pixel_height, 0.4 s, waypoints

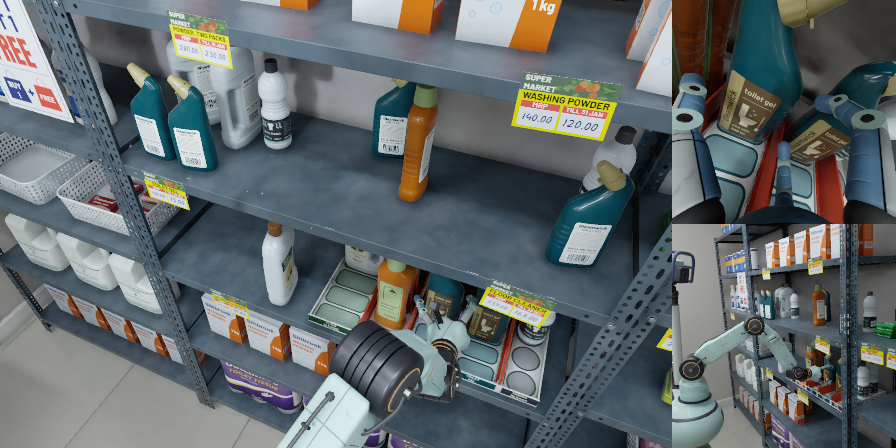R 288 959 706, 37 27 89, 92 0 -39, 107, tips 0 -94 141, 40 24 147, -37 21 146. Base. Camera 1071, 0 69 72, 100 0 0

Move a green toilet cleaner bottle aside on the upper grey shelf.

R458316148500517500498t500532506i510505500m487508500
